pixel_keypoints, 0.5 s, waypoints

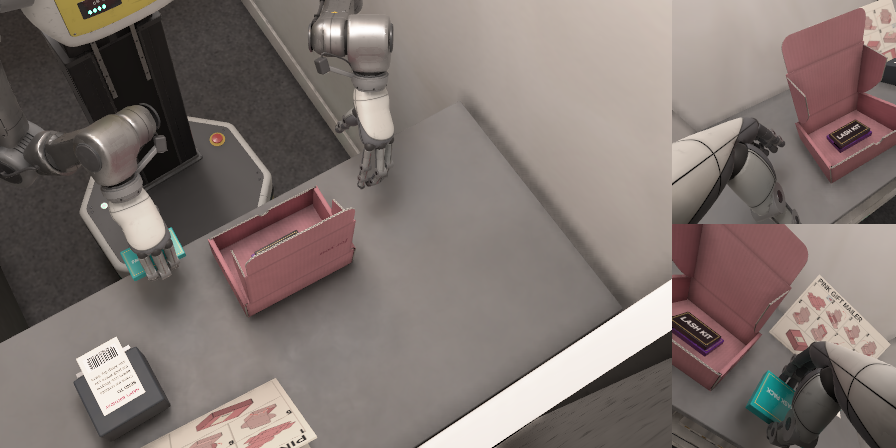R -315 47 1258, -11 43 90, 50 80 -32, 54, tips 13 14 134, 25 83 135, 6 84 136, -12 84 131. L 29 -132 1344, -32 44 84, -45 -85 27, 104, tips 9 10 133, 25 -112 135, 6 -112 136, -12 -113 132. Base. Camera 2170, 5 -39 -92

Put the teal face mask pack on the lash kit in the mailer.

R381448526377474522391514526t500509499i500496500m500496499r500499500 L537342500500356500529436500t500500500i500500500m500500500r500500500
